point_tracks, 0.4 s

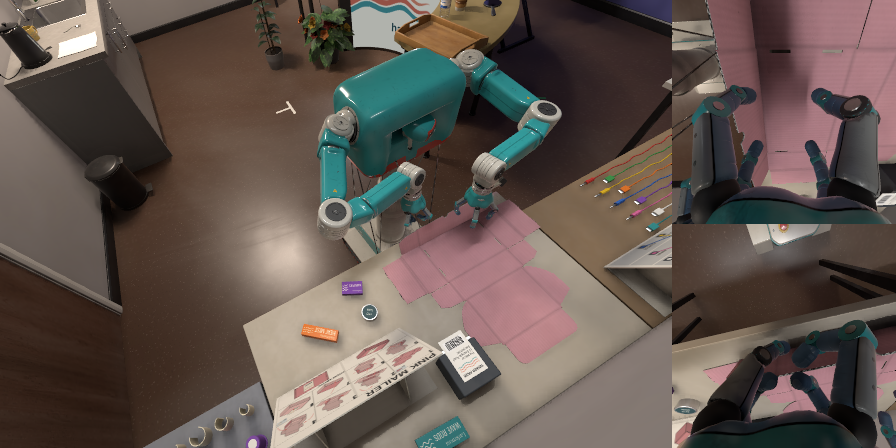R 281 -16 1148, 24 63 74, 84 26 -49, 6, tips 0 0 123, 19 0 91, 0 19 91, -19 0 91. L 464 -32 1081, 13 60 79, 95 16 -28, 79, tips 0 46 123, 47 0 123, 0 -46 123, -47 0 123. Base. Camera 1035, -11 -56 -82
0: (411.3, 195.4, 1.059)
1: (409.9, 217.7, 1.154)
2: (416.7, 219.5, 1.142)
3: (0.000, 0.000, 0.123)
4: (0.019, 0.000, 0.091)
5: (0.000, 0.019, 0.091)
6: (-0.019, 0.000, 0.091)
10: (480.3, 189.2, 0.986)
11: (488.2, 215.7, 1.067)
12: (456.9, 211.2, 1.095)
13: (0.000, 0.046, 0.123)
14: (0.047, 0.000, 0.123)
15: (0.000, -0.046, 0.123)
16: (-0.047, 0.000, 0.123)
base: (0.000, 0.000, 0.000)

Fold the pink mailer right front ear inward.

0: (393.5, 207.0, 1.048)
1: (395.8, 224.9, 1.150)
2: (402.7, 222.7, 1.145)
4: (0.020, 0.000, 0.091)
5: (0.000, 0.020, 0.091)
6: (-0.020, 0.000, 0.091)
10: (464.3, 177.3, 1.029)
11: (477.1, 205.5, 1.095)
12: (446.3, 203.3, 1.131)
13: (0.000, 0.047, 0.123)
